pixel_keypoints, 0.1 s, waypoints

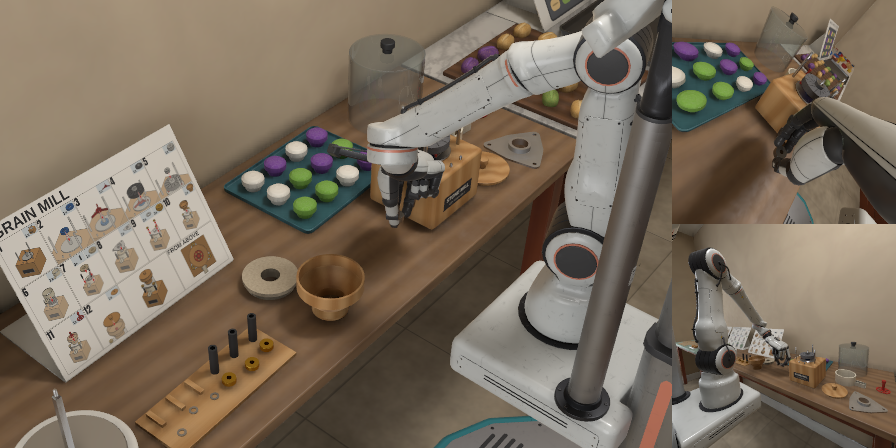R 123 -22 1904, -1 78 63, 37 -58 73, 17, tips 21 48 176, 34 87 178, 9 86 178, -15 61 80, -31 59 72. Base. Camera 1275, 1 -78 -63

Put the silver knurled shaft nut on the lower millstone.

R566358474560440478563431472t502517495i498491497m500491496r500501500l501500500 B501500500
